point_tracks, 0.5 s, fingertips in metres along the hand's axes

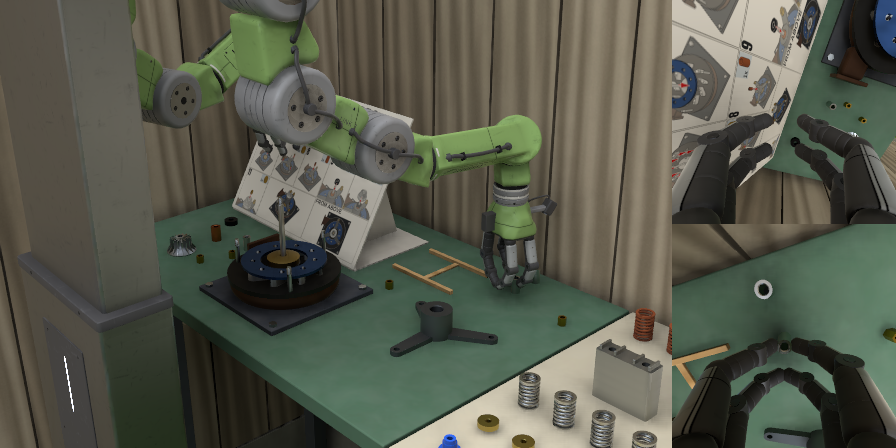R 298 96 1627, 3 92 40, 42 35 -84, 11, tips 18 -12 146, 18 14 146, -18 5 145, -18 -6 145. L -106 -158 1855, 3 92 39, -58 34 -74, 25, tips 19 21 147, 18 -20 147, -18 -21 147, -18 21 147. Base. Camera 773, -3 -92 -40
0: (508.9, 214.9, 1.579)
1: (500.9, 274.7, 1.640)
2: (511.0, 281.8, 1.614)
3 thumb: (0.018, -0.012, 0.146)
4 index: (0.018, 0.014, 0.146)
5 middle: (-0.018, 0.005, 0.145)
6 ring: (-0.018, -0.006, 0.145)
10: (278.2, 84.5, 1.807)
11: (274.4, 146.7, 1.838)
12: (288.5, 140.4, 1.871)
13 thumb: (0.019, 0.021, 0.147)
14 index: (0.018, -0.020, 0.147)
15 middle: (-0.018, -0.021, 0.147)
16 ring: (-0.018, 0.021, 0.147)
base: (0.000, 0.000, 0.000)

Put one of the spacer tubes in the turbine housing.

0: (457.2, 193.8, 1.545)
1: (451.3, 257.4, 1.599)
2: (460.3, 260.9, 1.586)
3 thumb: (0.018, -0.003, 0.142)
4 index: (0.018, -0.001, 0.140)
5 middle: (-0.018, -0.008, 0.139)
6 ring: (-0.018, 0.008, 0.139)
10: (278.2, 84.5, 1.807)
11: (274.4, 146.6, 1.838)
12: (288.4, 140.4, 1.871)
